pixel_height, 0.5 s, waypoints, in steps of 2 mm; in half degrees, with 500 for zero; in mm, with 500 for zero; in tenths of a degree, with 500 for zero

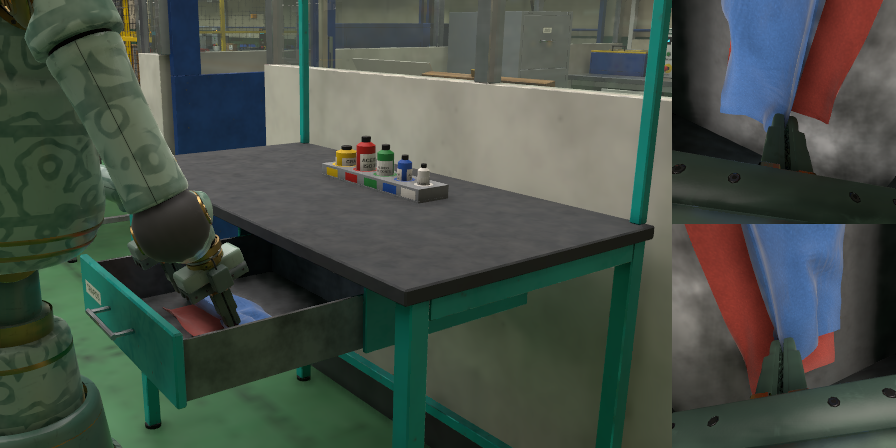R -181 489 1170, 28 94 20, 77 -35 54, 2. L -303 489 1341, 28 94 20, -76 34 -55, 2. Base. Camera 1242, 0 26 96, 100 0 0

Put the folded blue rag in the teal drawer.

R211331369500500500515 L162295369500500500510 B500499500
